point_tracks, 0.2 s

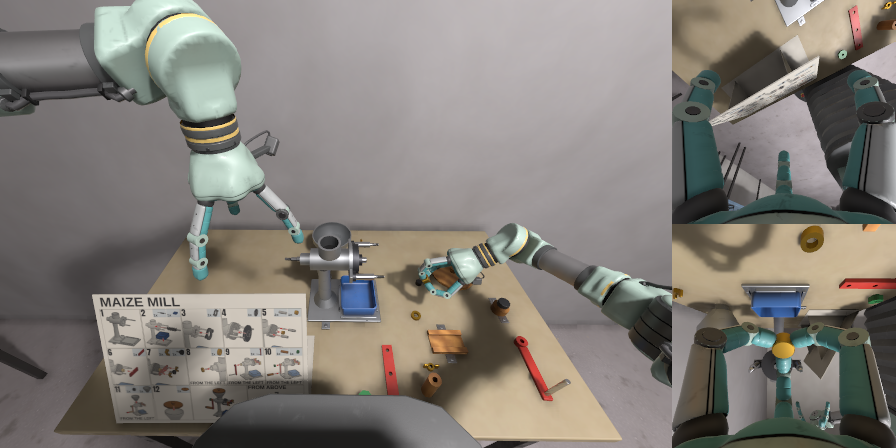R 237 155 684, -78 47 41, -32 26 -91, 18, tips 0 -18 131, 14 8 132, -15 8 132. L -143 18 394, 0 76 65, 100 1 -1, 142, tips 0 82 147, 71 -41 147, -71 -41 147. Base. Camera 1468, 0 -76 -65
0: (465.2, 261.9, 0.635)
1: (421.6, 276.4, 0.701)
2: (421.5, 282.9, 0.667)
3: (0.000, -0.018, 0.131)
4: (0.014, 0.008, 0.132)
5: (-0.015, 0.008, 0.132)
10: (222.3, 165.1, 0.317)
11: (295.7, 234.9, 0.394)
12: (193.4, 234.1, 0.395)
13: (0.000, 0.082, 0.147)
14: (0.071, -0.041, 0.147)
15: (-0.071, -0.041, 0.147)
base: (0.000, 0.000, 0.000)

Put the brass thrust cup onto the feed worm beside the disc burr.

0: (458.2, 260.8, 0.641)
1: (411.8, 271.7, 0.688)
2: (412.2, 275.2, 0.666)
3: (0.000, -0.011, 0.127)
4: (0.003, 0.002, 0.124)
5: (-0.003, 0.003, 0.124)
10: (222.1, 165.2, 0.317)
11: (295.6, 234.9, 0.394)
12: (193.3, 234.1, 0.395)
